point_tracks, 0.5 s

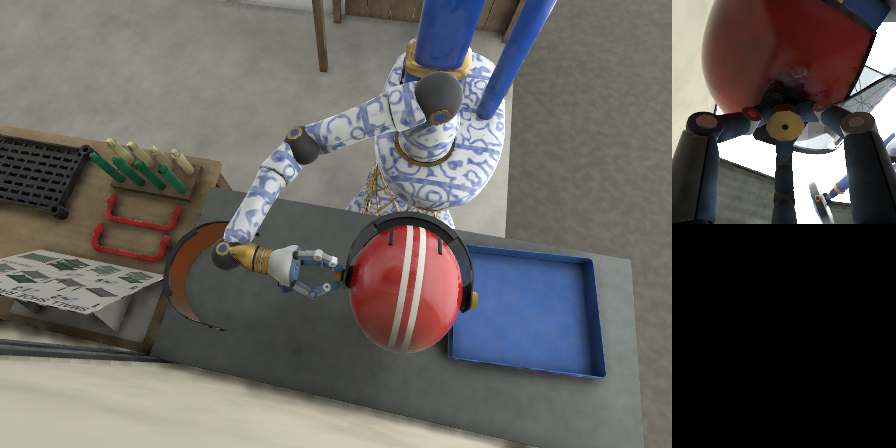R 2 109 824, 98 16 -11, 19 -95 25, 27, tips 0 -21 145, 20 10 146, -18 11 145. Base. Camera 1012, -4 -37 -93
0: (282.7, 263.2, 0.837)
1: (333.7, 283.5, 0.818)
2: (337.8, 262.3, 0.830)
3: (0.000, -0.021, 0.145)
4: (0.020, 0.010, 0.146)
5: (-0.018, 0.011, 0.145)
base: (0.000, 0.000, 0.000)

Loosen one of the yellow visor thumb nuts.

0: (282.0, 262.6, 0.838)
1: (333.1, 283.8, 0.823)
2: (337.1, 260.2, 0.826)
3: (0.000, -0.024, 0.145)
4: (0.022, 0.011, 0.146)
5: (-0.020, 0.012, 0.145)
